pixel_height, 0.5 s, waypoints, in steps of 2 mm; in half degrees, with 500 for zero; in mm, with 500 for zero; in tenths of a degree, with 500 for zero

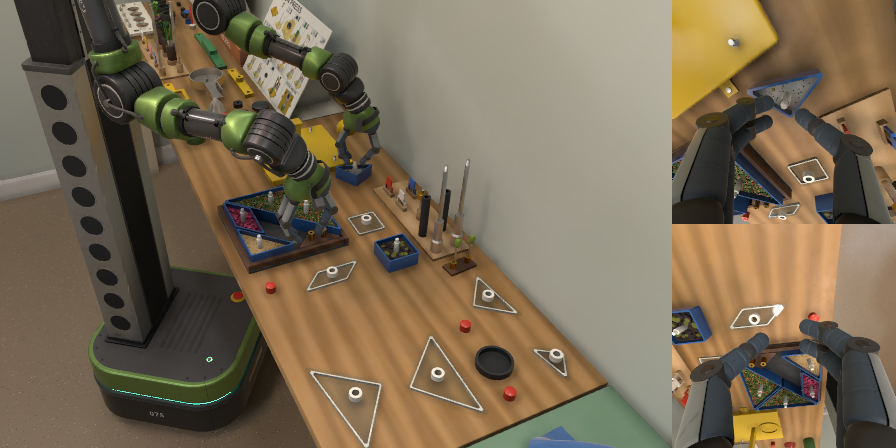R -55 802 988, -3 100 -2, -92 -3 -40, 32, tips 0 -25 146, 12 24 147, -12 24 146. L 52 900 1405, -11 99 2, 97 11 -22, 22, tips 0 20 146, 12 -19 147, -12 -19 147. Base. Camera 1774, 0 62 78, 100 0 0

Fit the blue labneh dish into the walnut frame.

R306230486500500500499t500500500i500500500m500500501 L355164426500501500478t500490500i500512500m500511500 B500500500
